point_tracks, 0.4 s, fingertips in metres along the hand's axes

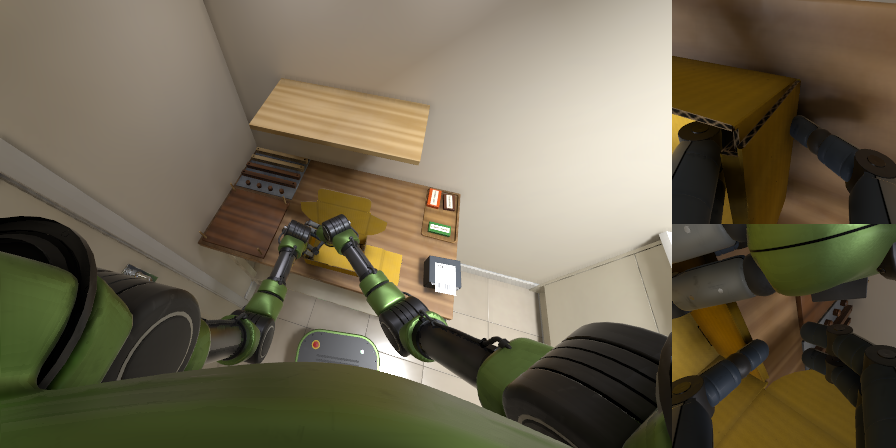R -104 30 978, -65 -12 75, -56 -60 -57, 25, tips 0 -21 145, 12 21 146, -12 21 147. L -117 128 1024, 34 46 82, -91 -8 42, 3, tips 0 12 143, 12 -9 145, -12 -9 146. Base. Head 8 61. Camera 981, 0 -48 -87
0: (327.8, 235.1, 0.888)
1: (312.5, 233.6, 0.991)
2: (305.6, 227.2, 0.965)
3 thumb: (0.000, -0.021, 0.145)
4 index: (0.012, 0.021, 0.146)
5 middle: (-0.012, 0.021, 0.147)
10: (293.6, 242.2, 0.926)
11: (304.8, 253.2, 1.029)
12: (309.6, 253.9, 1.019)
13 thumb: (0.000, 0.012, 0.143)
14 index: (0.012, -0.009, 0.145)
15 middle: (-0.012, -0.009, 0.146)
base: (0.000, 0.000, 0.000)
head: (0.137, 1.065)

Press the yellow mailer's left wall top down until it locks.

0: (335.7, 233.0, 0.865)
1: (323.3, 235.7, 0.980)
2: (310.2, 224.3, 0.938)
3 thumb: (0.000, -0.054, 0.147)
4 index: (0.012, 0.021, 0.147)
10: (293.4, 241.9, 0.927)
11: (305.0, 252.9, 1.029)
12: (309.1, 253.5, 1.021)
13 thumb: (0.000, -0.013, 0.129)
14 index: (0.012, 0.010, 0.136)
15 middle: (-0.012, 0.011, 0.136)
